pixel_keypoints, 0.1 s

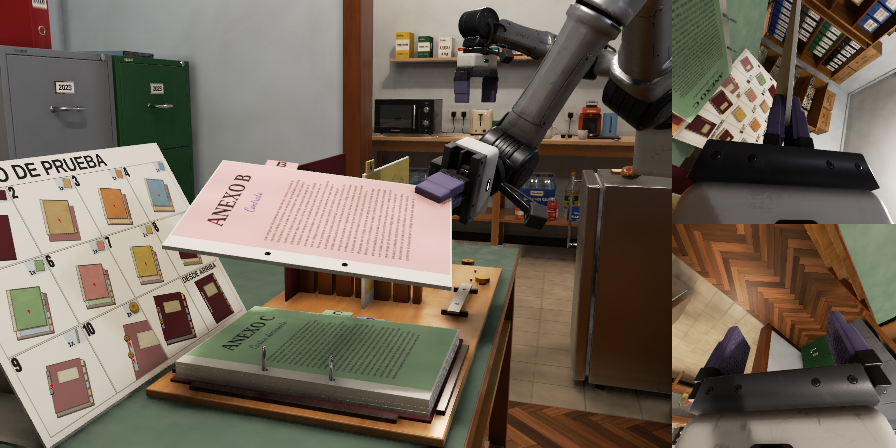R 343 -310 1581, 0 98 20, -76 13 -63, 94. L 118 -33 795, -68 33 -65, 7 -86 -51, 5. Base. Camera 340, 0 -98 -20

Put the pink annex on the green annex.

R640235500 L657477502598503515598525509 B500500500
